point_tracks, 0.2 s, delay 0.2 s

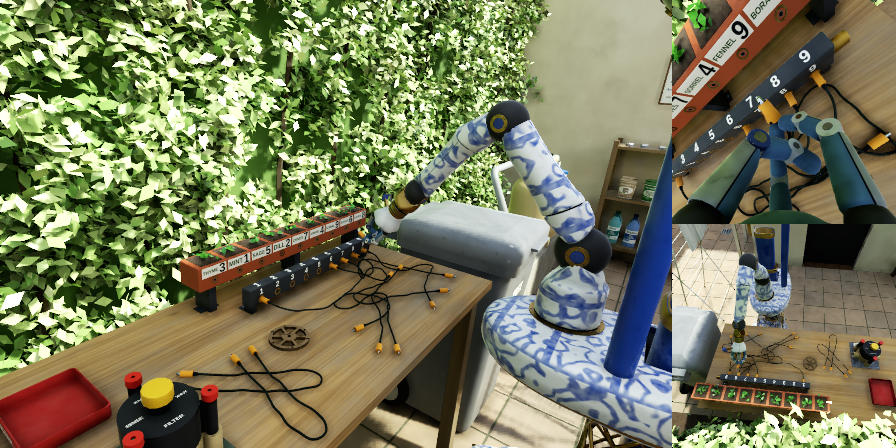R 104 46 1385, -53 56 64, 76 65 6, 13, tips 0 29 102, 3 0 140, -10 -4 142. Base. Camera 602, 4 -95 -32
0: (388.9, 216.3, 1.309)
1: (362.9, 233.8, 1.384)
2: (370.3, 240.2, 1.386)
3: (0.000, 0.029, 0.102)
4: (0.003, 0.000, 0.140)
5: (-0.010, -0.004, 0.142)
base: (0.000, 0.000, 0.000)

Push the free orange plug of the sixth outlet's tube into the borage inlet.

0: (386.8, 210.7, 1.349)
1: (364.4, 229.7, 1.430)
2: (373.7, 238.0, 1.422)
4: (-0.017, -0.006, 0.124)
5: (0.010, -0.004, 0.131)
